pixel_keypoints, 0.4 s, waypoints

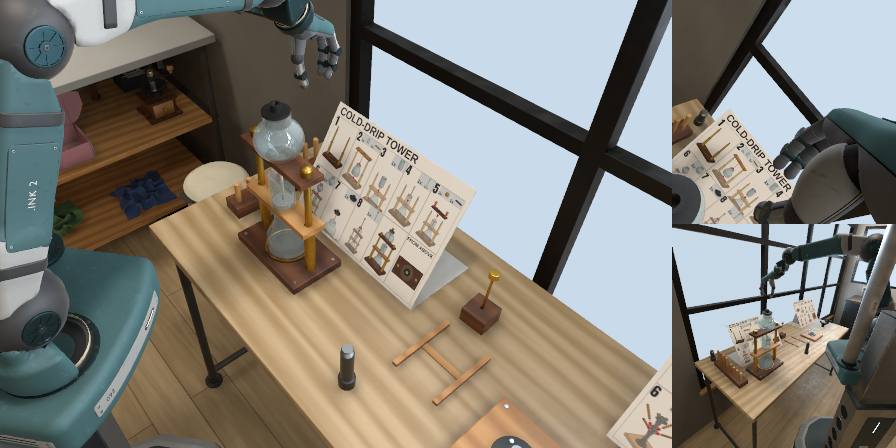R -40 -269 1016, 0 72 70, 63 -54 56, 36, tips 15 21 124, 21 73 126, 4 72 125. Base. Camera 993, 0 -72 -70

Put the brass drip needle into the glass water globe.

R554253517537352518562334514t500500500i500500500m500500500 B500500500
